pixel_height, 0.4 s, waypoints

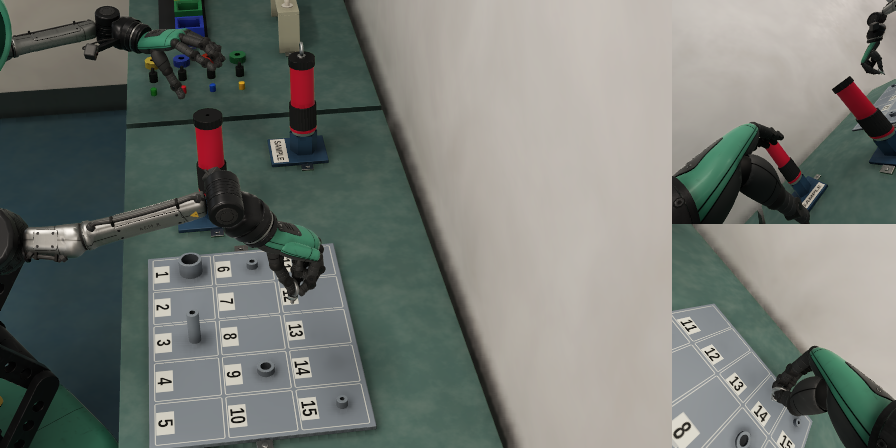R -67 1050 1332, 1 100 -2, 91 0 42, 0, tips 15 42 124, 24 51 126, 6 54 125, -10 43 56, -22 42 51. L -278 1028 1958, 64 70 -32, -63 71 31, 96, tips 15 12 123, 21 -106 124, 4 -106 125, -12 -107 122, -28 -104 102. Base. Camera 1184, 0 58 82, 100 0 0

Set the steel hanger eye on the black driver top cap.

R261209182499481500500t502508497i498493497m499495498r500500500l501499501 L195078156 B500500500
